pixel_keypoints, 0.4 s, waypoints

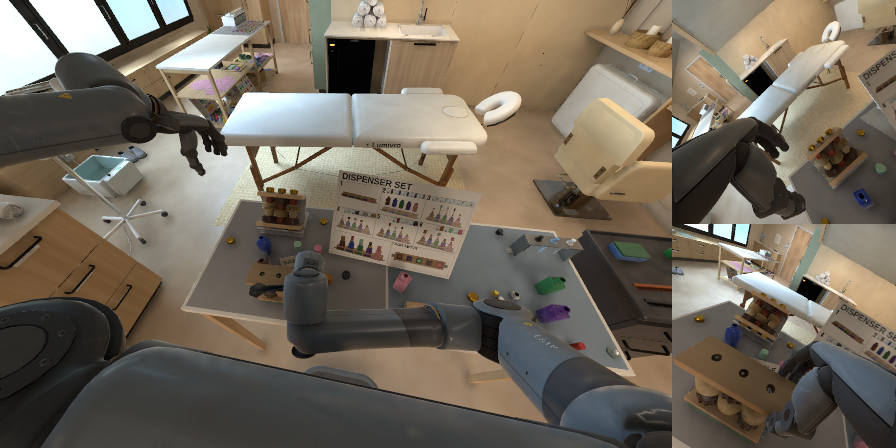R -89 141 591, -18 57 80, 12 -79 60, 52, tips 16 12 124, 27 81 125, 6 81 125, -15 74 121. L -305 -157 543, 0 61 79, -25 77 -59, 63, tips 17 -7 124, 27 -86 125, 6 -87 125, -16 -86 121. Base. Camera 1579, 0 -61 -79

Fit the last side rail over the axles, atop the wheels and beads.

R470551520463597525468567509t503528495i499483497m500491499r500500500 L348327500363419496385387504t500500500i500500500m500500500r500500500 B500500500
